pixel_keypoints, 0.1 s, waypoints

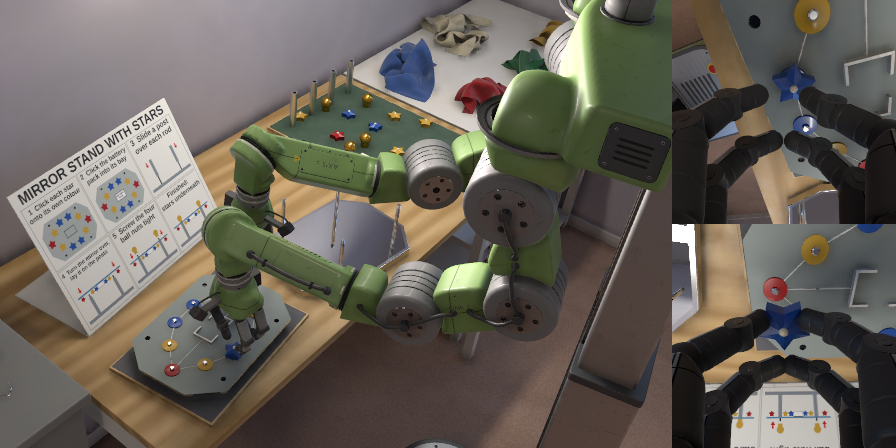R -174 62 1535, -17 73 67, -49 52 -69, 17, tips 18 -16 146, 18 17 146, -18 6 142, -18 -6 142. L -168 196 1439, -1 72 69, -67 -52 53, 21, tips 18 18 146, 18 -19 147, -18 -8 143, -18 8 143. Base. Camera 1172, 8 -77 -64

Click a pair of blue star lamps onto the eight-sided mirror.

R416532465413596463406606470t500514494i500479491m500491495r500509495 L378627449376682454395710448t500506501i500494500m500484504r500515503 B500500500
